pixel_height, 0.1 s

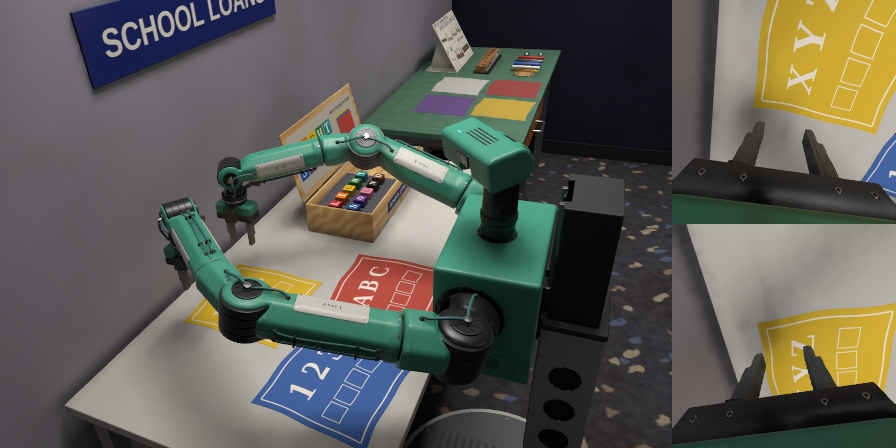R -326 843 1345, 0 100 0, 93 0 -38, 50. L -410 836 1121, 0 100 -1, 94 0 -35, 50. Base. Camera 961, -4 52 86, 100 7 0

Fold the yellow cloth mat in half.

R239247083500504500500 L193292089500507500500 B500500500
